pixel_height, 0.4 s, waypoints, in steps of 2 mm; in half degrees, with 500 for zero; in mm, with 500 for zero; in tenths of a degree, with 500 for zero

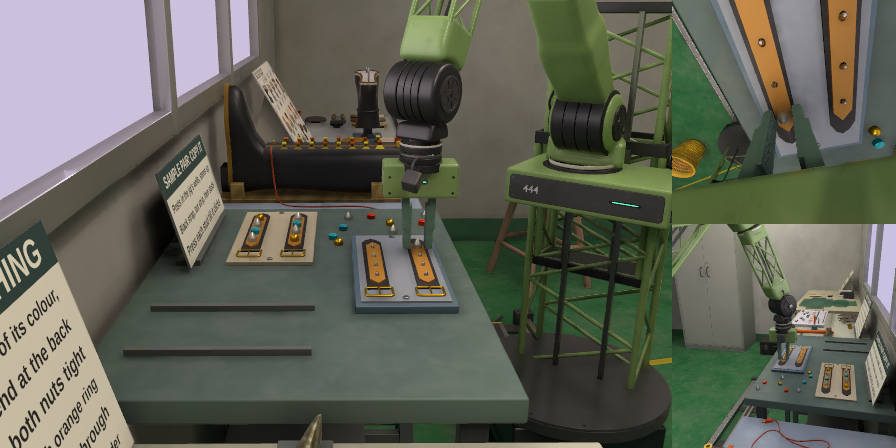R 125 362 1013, 0 100 0, -100 0 0, 22. Base. Camera 1181, 0 30 95, 100 0 0

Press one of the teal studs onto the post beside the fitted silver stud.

R413232421500500500504 B500500500
